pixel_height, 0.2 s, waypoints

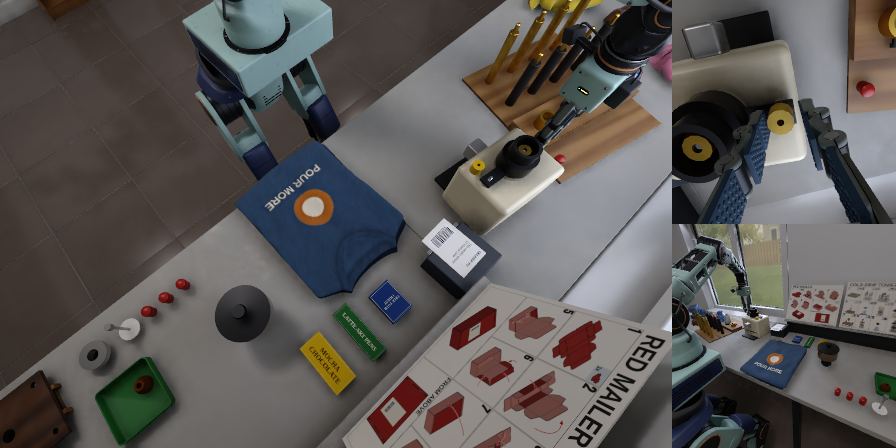R 403 564 403, 0 100 0, 77 0 63, 32. Base. Camera 759, -4 93 36, 100 4 0

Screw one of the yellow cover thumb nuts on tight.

R547134196500441501500 B500500500
